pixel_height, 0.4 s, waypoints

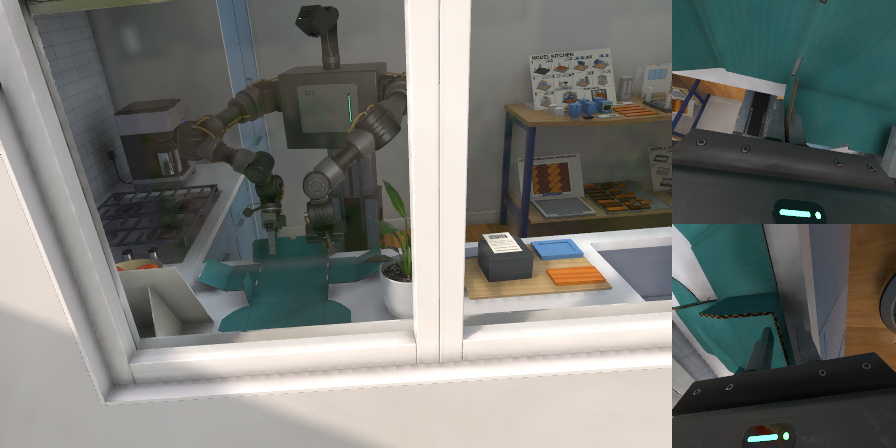R -268 743 1383, -1 87 -50, 1 50 87, 30. L -93 732 1360, 0 83 56, -100 0 0, 2. Base. Camera 779, -4 43 90, 100 9 0

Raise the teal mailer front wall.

R273250035500500499470 L327246046501500500498 B500500500
